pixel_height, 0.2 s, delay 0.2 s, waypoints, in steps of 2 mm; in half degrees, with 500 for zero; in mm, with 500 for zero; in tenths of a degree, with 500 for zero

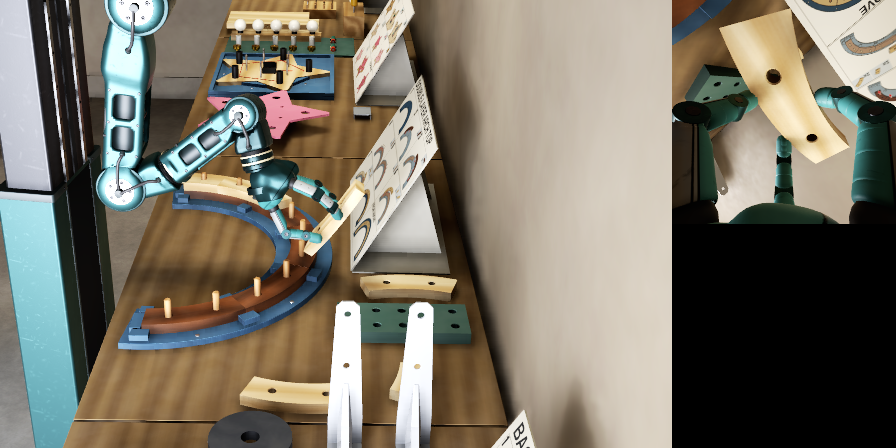R 0 793 1585, 82 55 -14, 57 -78 28, 63, tips 0 -38 152, 38 22 152, -33 19 152. Base. Camera 1788, 1 45 89, 100 -2 0

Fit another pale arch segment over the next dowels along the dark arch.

R322209498431451517486t501503499i488492497m507502499 B500500500
